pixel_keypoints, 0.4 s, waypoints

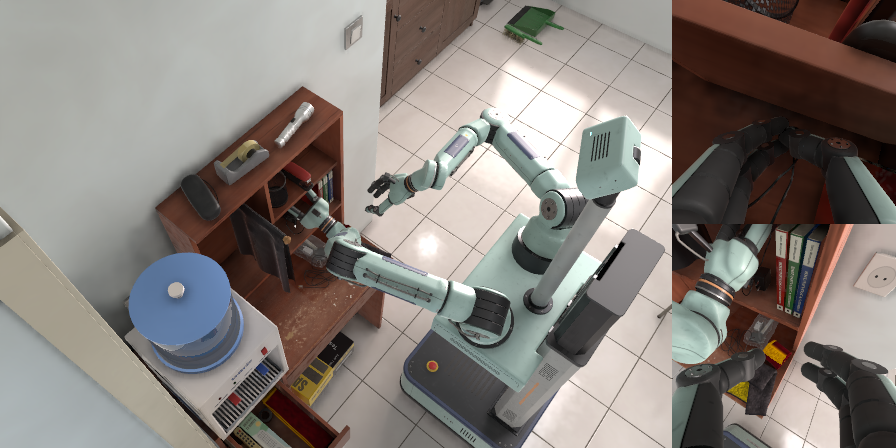R 128 -83 2032, -63 25 73, 27 -82 51, 48, tips 0 -36 177, 15 35 178, -15 34 178. L -175 -123 1998, -76 -65 1, 65 -76 2, 0, tips 0 4 175, 15 -3 177, -15 -3 178. Camera 2614, -2 -54 -84

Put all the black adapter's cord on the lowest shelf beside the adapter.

R560448500533477499538449501t500500500i500501500m500500500 L478477502450445509447453511t500479488i500515492m500518490
